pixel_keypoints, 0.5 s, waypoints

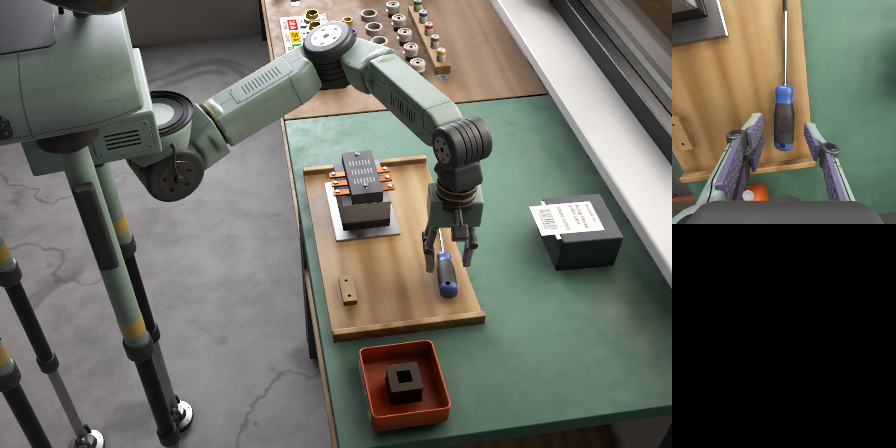R 194 56 1302, 2 72 69, 100 -1 -2, 52. Base. Camera 1012, -1 -72 -69

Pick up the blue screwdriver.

R615497524589571523629571523
